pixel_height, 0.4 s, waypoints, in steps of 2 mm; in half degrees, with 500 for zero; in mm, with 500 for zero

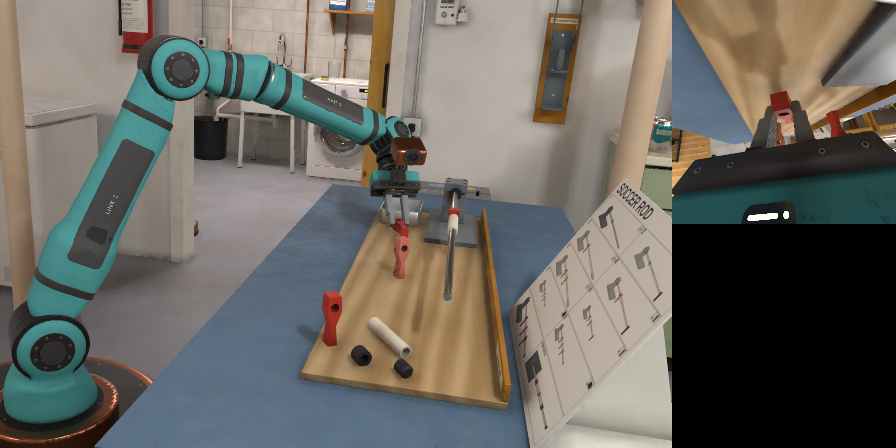R 169 407 1417, 11 75 -66, 99 0 16, 22. Camera 1264, 2 29 96, 100 -6 0

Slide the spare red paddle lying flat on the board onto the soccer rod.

R406195476544508499478
